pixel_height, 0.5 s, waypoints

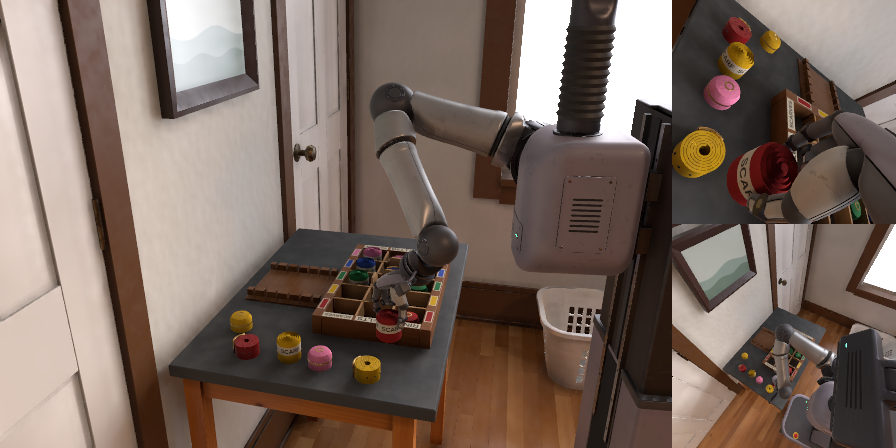R 91 562 957, 0 100 0, -66 0 75, 28, tips 12 12 104, 13 67 105, 5 37 54, -8 35 49. Base. Camera 679, -1 36 93, 100 2 0

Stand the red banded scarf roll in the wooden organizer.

R345289119500519500485t501512498i501488498m500501498r500501498 B500500500
